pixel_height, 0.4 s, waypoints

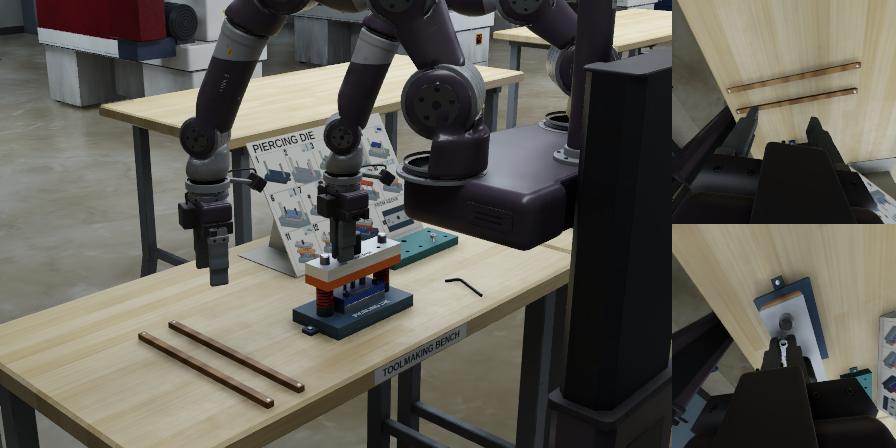R 10 594 1543, 0 100 0, -58 0 82, 11. L -202 551 1361, -1 100 1, -41 -1 91, 70. Base. Camera 736, 0 33 94, 100 0 0

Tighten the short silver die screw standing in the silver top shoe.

R343253142500611500489 L211268184 B500500500
